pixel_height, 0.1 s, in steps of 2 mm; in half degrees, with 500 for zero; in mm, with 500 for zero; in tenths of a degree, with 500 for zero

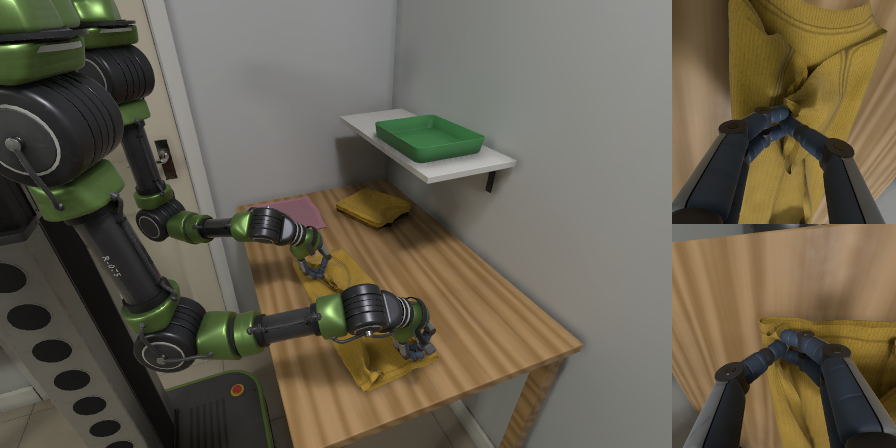R 162 646 517, 30 94 15, -84 34 -42, 0, tips 0 -5 145, 12 5 146, -12 5 146. L -67 641 783, 26 96 13, 86 -29 43, 0, tips 0 5 144, 12 -4 146, -12 -4 146. Base. Camera 1457, -2 52 85, 100 3 0

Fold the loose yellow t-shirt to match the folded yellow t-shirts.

R417348406498500504500t500509492i500494495m500495495 L317271409498500503500t500492493i500505494m500505494
